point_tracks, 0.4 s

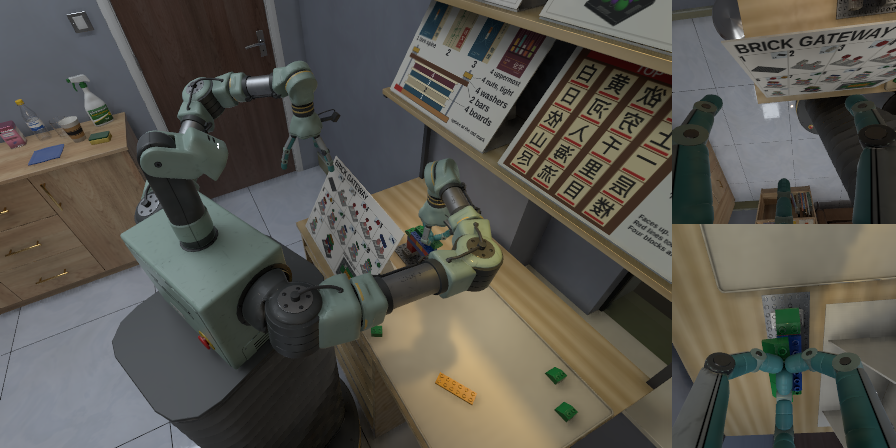R 289 46 1077, 8 71 70, -98 -6 17, 4, tips 0 -10 133, 9 5 133, -8 5 132. L -76 -198 1083, 8 71 70, 76 41 -51, 142, tips 0 82 147, 71 -41 147, -71 -41 147. Base. Camera 944, -8 -71 -70
0: (435.8, 208.6, 0.993)
1: (435.3, 238.4, 1.075)
2: (427.1, 237.9, 1.079)
3: (0.000, -0.010, 0.133)
4: (0.009, 0.005, 0.133)
5: (-0.008, 0.005, 0.132)
10: (304.3, 121.3, 0.999)
11: (329.8, 166.5, 1.042)
12: (291.1, 149.2, 1.124)
13: (0.000, 0.082, 0.147)
14: (0.071, -0.041, 0.147)
15: (-0.071, -0.041, 0.147)
base: (0.000, 0.000, 0.000)

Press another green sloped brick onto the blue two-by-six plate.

0: (433.9, 206.7, 1.004)
1: (433.6, 238.0, 1.081)
2: (426.7, 237.5, 1.085)
3: (0.000, -0.005, 0.129)
4: (0.003, 0.000, 0.128)
5: (-0.003, 0.001, 0.129)
10: (304.2, 121.3, 1.000)
11: (329.7, 166.4, 1.042)
12: (291.1, 149.2, 1.124)
